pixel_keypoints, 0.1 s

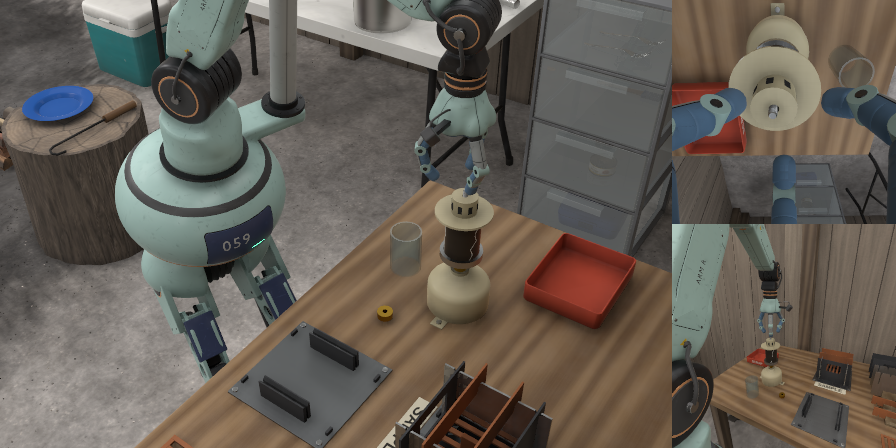R 189 -78 1208, 4 77 63, -38 -57 73, 58, tips 0 -37 146, 32 18 146, -32 19 147. Base. Camera 989, -4 -78 -63

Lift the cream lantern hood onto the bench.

R632350519640469517616426519t500500500i500501500m500500500 B500500500
